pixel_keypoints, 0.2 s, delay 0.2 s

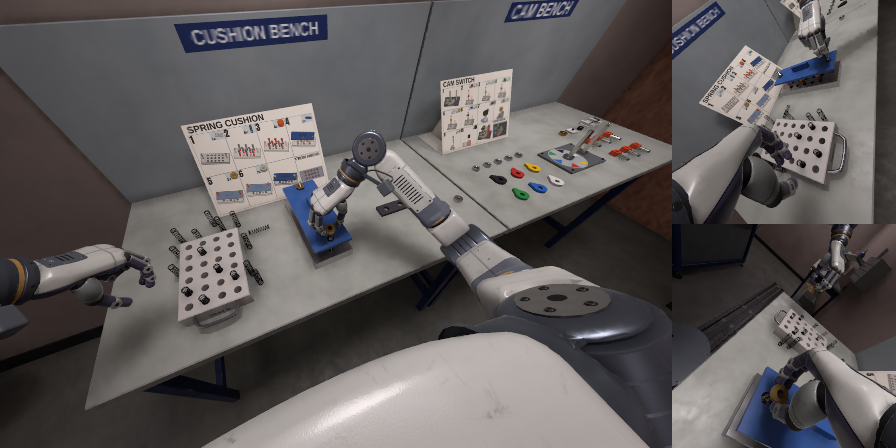R -16 8 587, 0 65 76, -91 32 -27, 22, tips 15 27 124, 25 64 125, 7 65 125, -10 42 56, -22 42 51. L -371 123 413, 0 66 76, -36 71 -61, 25, tips 15 -27 124, 24 -67 125, 6 -67 126, -10 -40 66, -21 -39 59. Base. Camera 587, 0 -65 -76

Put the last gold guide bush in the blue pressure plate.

R492455513498503508488509515t501514496i499493498m500494498r500500500l500500500 L244544500287616496311580504t500500500i500500500r500500500l500500499 B500500500
